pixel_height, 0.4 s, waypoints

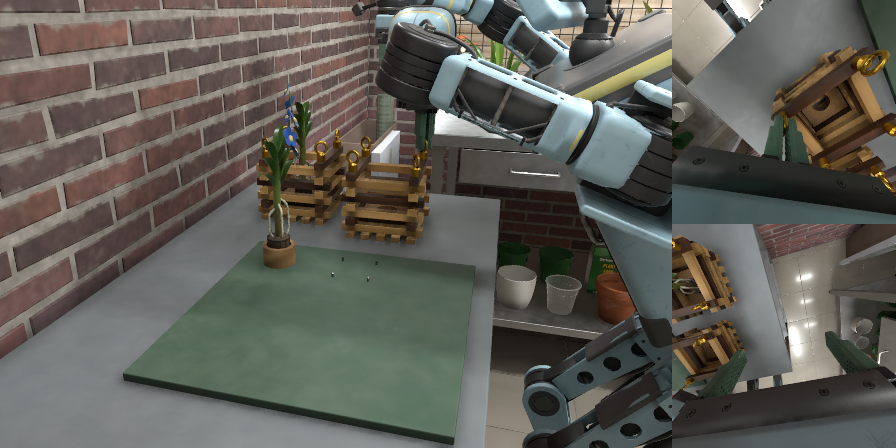R 126 146 1373, 0 100 0, 29 0 96, 110. L 179 266 1132, -1 100 0, -91 -1 -41, 5. Base. Camera 433, 0 36 93, 100 0 0

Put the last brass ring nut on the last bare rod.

R388068287 L423143165499587500534 B500500500
